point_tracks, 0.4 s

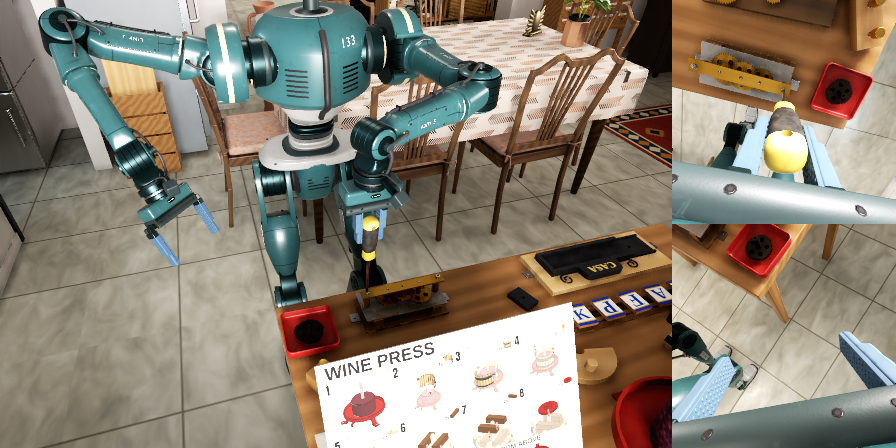R -305 42 993, 46 82 33, -48 55 -68, 110. L 65 20 912, 1 79 61, -95 20 -25, 33. Base. Camera 816, -1 -79 -61
0: (160.5, 195.5, 0.953)
1: (213.3, 225.8, 1.037)
2: (171.3, 260.7, 0.949)
10: (370.1, 181.7, 0.839)
11: (355.2, 235.8, 0.906)
12: (380.0, 230.4, 0.919)
base: (0.000, 0.000, 0.000)

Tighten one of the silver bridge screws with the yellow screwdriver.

0: (160.5, 195.7, 0.953)
1: (213.3, 226.0, 1.037)
2: (171.2, 261.0, 0.949)
10: (370.9, 180.1, 0.832)
11: (363.1, 231.2, 0.908)
12: (373.3, 231.4, 0.907)
